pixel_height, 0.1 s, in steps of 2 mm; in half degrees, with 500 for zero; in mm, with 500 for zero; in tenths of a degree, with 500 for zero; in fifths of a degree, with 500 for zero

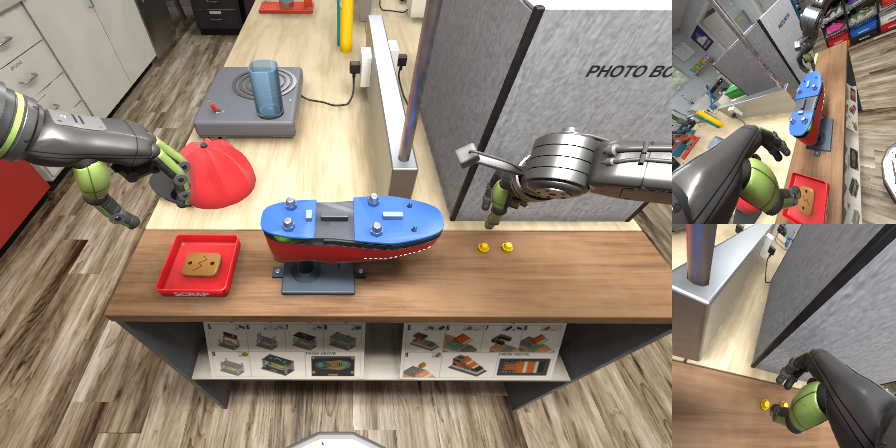R 283 450 401, -1 100 -2, 34 2 94, 28, tips 14 26 125, 24 69 126, 6 69 126, -10 40 66, -21 39 59. L -223 297 277, 3 100 1, -77 3 -64, 44, tips 15 -18 124, 24 -76 126, 6 -77 125, -10 -40 66, -22 -39 59. Base. Head 0 50. Camera 1387, 0 77 64, 100 0 0

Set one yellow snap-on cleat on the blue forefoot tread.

R506225448501500500501t500500500i500500500m500501500l499500500 L154206545500500500501t500500500i500500500m500500500r500500499l500500500 B500500500
